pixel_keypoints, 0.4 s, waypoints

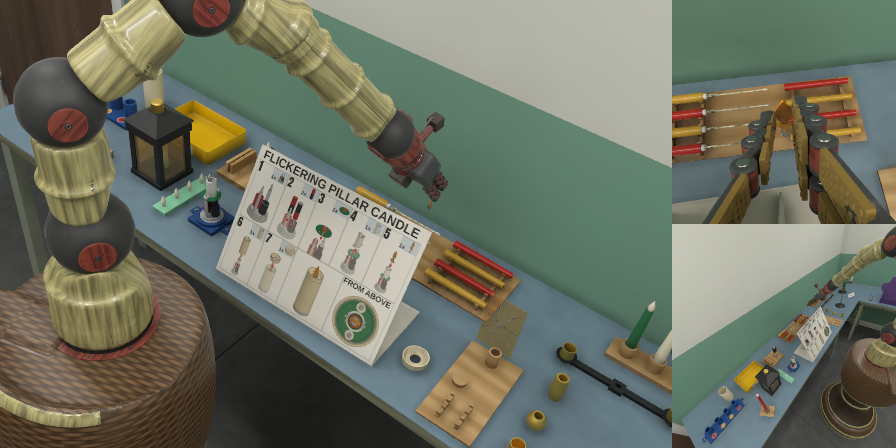R 190 -76 1461, 36 26 89, 74 51 -45, 15. Base. Camera 1183, 9 -75 -66

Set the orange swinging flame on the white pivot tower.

R528351546538373544549382548
